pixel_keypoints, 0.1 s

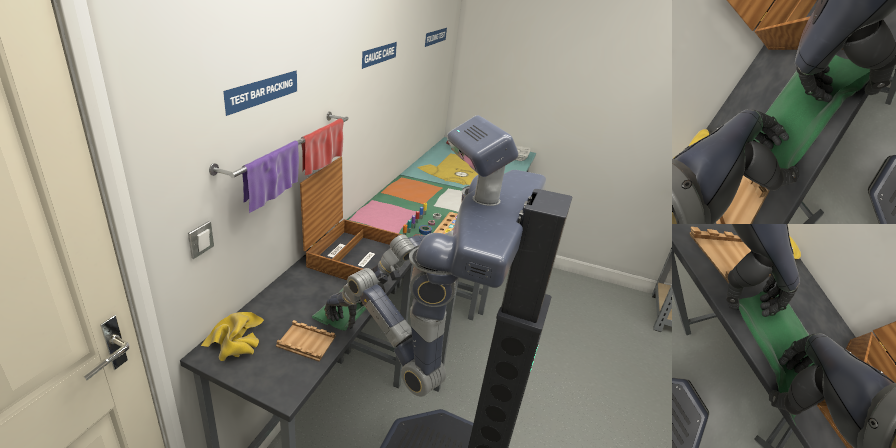R 120 270 1621, 7 88 47, -99 2 12, 44, tips 15 17 124, 21 76 126, 4 76 125, -13 77 122, -27 79 109. L 30 316 1534, 3 91 42, 57 33 -75, 44, tips 15 -17 124, 21 -76 125, 4 -76 125, -13 -76 121, -27 -79 110. Base. Camera 1831, 1 -88 -48

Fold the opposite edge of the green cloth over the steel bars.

R535573497543616498528616497t500500500i500500500m500500500r500499500l500499499 L510597496516650498507639494t500500500i500500500m500500500r500500500l499500500 B500500500
